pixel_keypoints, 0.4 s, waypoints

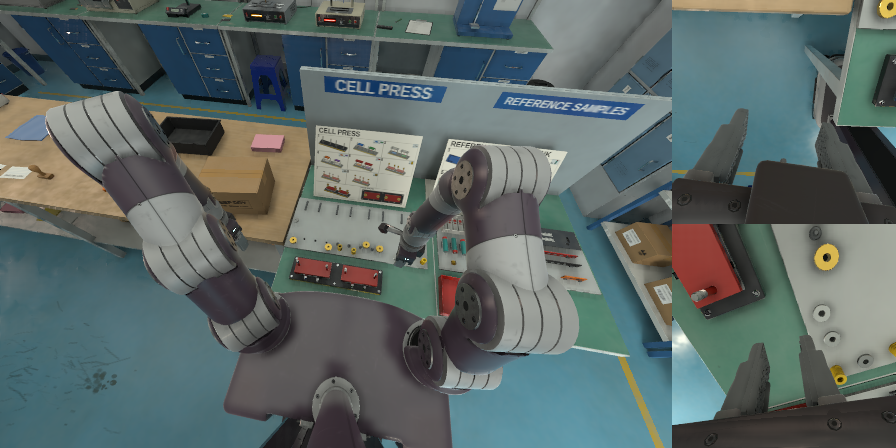R 216 119 759, -1 53 85, 34 -80 50, 31. L -331 60 725, 0 52 85, 95 28 -17, 67. Base. Camera 1640, 0 -53 -85

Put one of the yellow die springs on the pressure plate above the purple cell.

R602527589587557581592540575 L381497500409532500386520500 B500500500
